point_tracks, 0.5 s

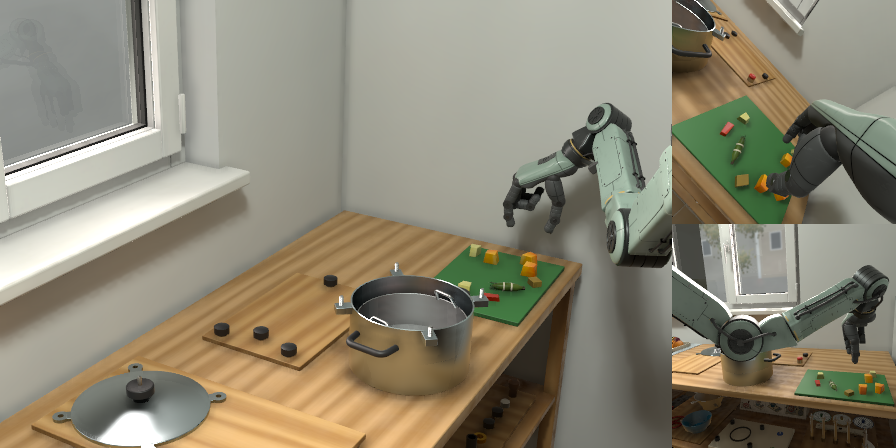R 411 -3 2004, -5 91 42, -96 -16 23, 39, tips 19 16 148, 20 96 150, 7 53 90, -13 48 80. Base. Camera 1662, 2 -93 -37
0: (537.1, 168.7, 1.954)
1: (543.1, 223.7, 1.997)
2: (515.1, 219.2, 2.011)
3: (0.019, 0.016, 0.148)
4: (0.020, 0.096, 0.150)
5: (0.007, 0.053, 0.090)
6: (-0.013, 0.048, 0.080)
base: (0.000, 0.000, 0.000)

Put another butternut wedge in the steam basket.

0: (541.7, 188.1, 2.022)
1: (549.4, 241.6, 2.060)
2: (522.1, 237.9, 2.075)
6: (-0.013, 0.049, 0.079)
